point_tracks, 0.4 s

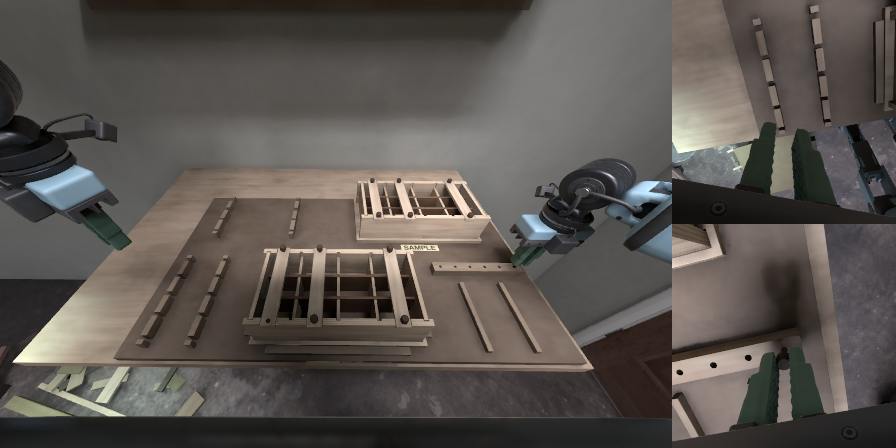R 425 81 513, 1 71 71, 100 0 -1, 11. L -343 22 347, 0 71 70, 91 30 -30, 16. Base. Head 0 45. Camera 1368, 0 -71 -71
0: (556.8, 221.3, 0.428)
1: (513.5, 258.5, 0.513)
2: (527.3, 258.6, 0.513)
10: (42.1, 168.7, 0.262)
11: (120.4, 240.8, 0.341)
12: (106.2, 233.4, 0.352)
base: (0.000, 0.000, 0.000)
head: (0.001, 0.784)

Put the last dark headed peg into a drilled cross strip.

0: (570.2, 198.8, 0.380)
1: (522.6, 244.2, 0.465)
2: (532.5, 244.2, 0.464)
10: (42.0, 168.8, 0.262)
11: (120.3, 240.8, 0.341)
12: (106.1, 233.4, 0.352)
head: (0.004, 0.782)
